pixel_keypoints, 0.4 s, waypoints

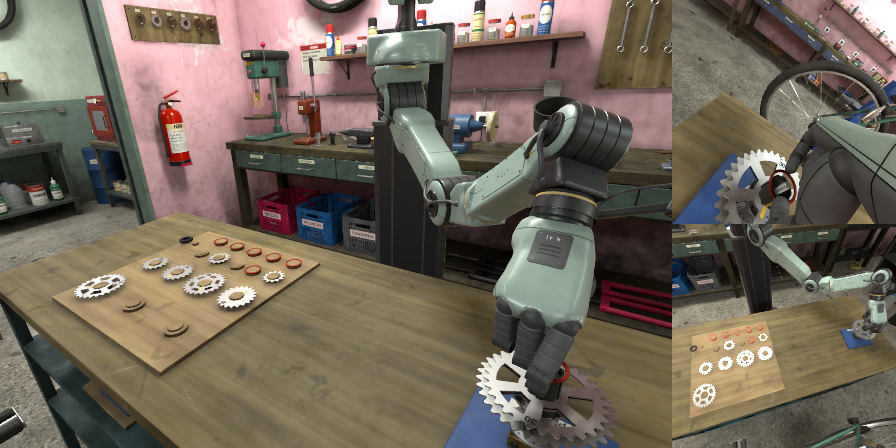R 233 162 407, 8 91 41, -64 36 -68, 20, tips 22 29 128, 23 83 130, 8 52 82, -13 49 73. Base. Camera 450, -5 -93 -37

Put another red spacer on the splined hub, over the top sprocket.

R722584507708702505701732514t500502499i500496498m500500500r500500500 B500500500
